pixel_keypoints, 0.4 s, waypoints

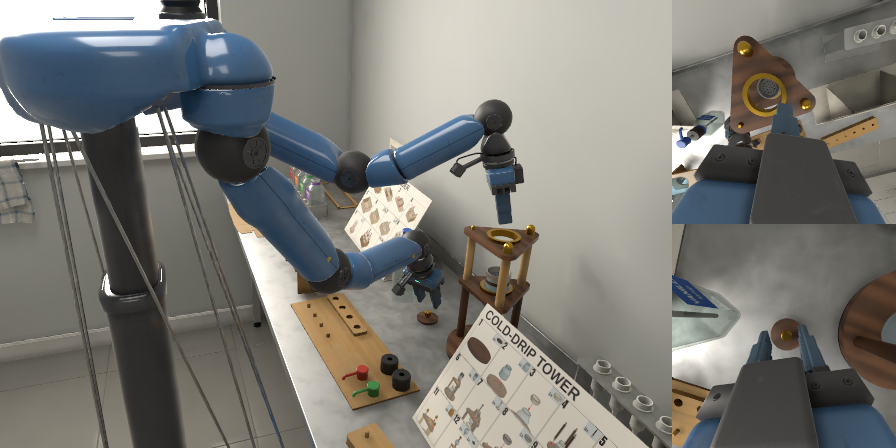R 259 210 1421, 27 71 65, 74 27 -61, 40. L 372 -14 1128, 22 91 34, -15 38 -91, 0. Base. Camera 824, 1 -92 -40

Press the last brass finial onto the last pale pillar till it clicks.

R584569501582605500601617500 L634404620645478606639465633 B500500500
